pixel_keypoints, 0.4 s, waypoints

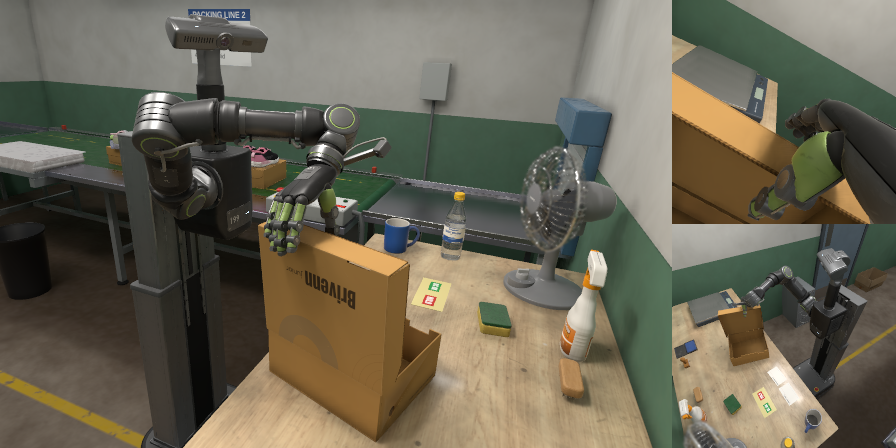R -39 28 667, 7 99 10, -65 12 -75, 83, tips 16 -2 113, 25 100 109, 6 103 114, -11 102 110, -30 97 91. Camera 1427, 4 -93 -36

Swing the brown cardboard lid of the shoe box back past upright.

R446431443485530466435563471t500500500i500500500m501500500r500500500l501499501
